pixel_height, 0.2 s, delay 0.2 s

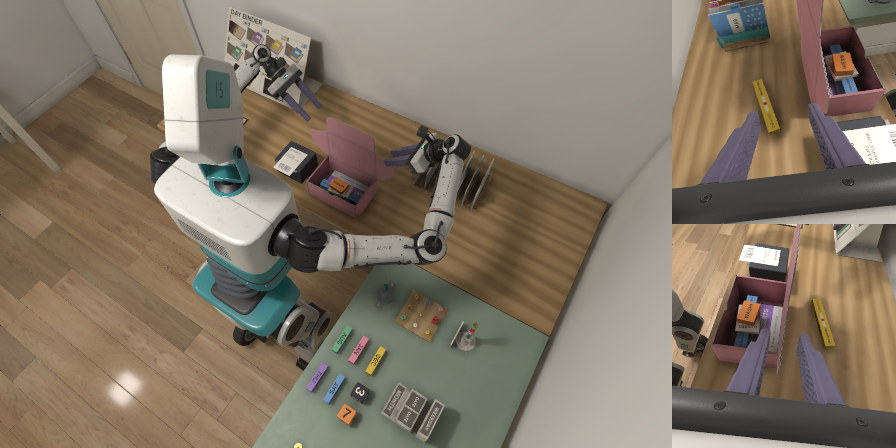R 107 1149 935, -64 64 42, 55 0 83, 34. L -159 1179 1188, 64 64 -43, -56 0 -83, 60. Base. Camera 1382, -5 86 52, 100 6 0

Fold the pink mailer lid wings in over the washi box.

R386158217500501499500 L315114192500500500500 B500500500
